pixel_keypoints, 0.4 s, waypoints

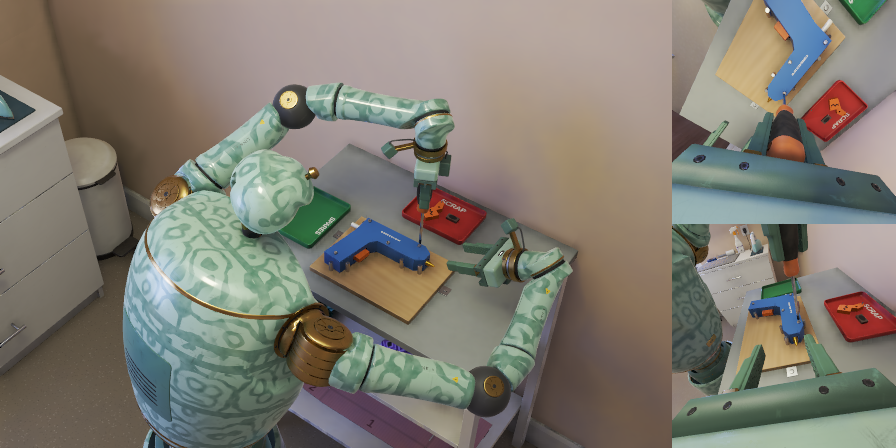R 266 70 1910, -73 -9 68, 60 -56 57, 56. L 192 -57 1926, 0 72 69, 20 -68 71, 30. Base. Camera 1514, 0 -71 -70

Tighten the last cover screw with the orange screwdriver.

R671558500 L592393501584454495590461508 B500500500
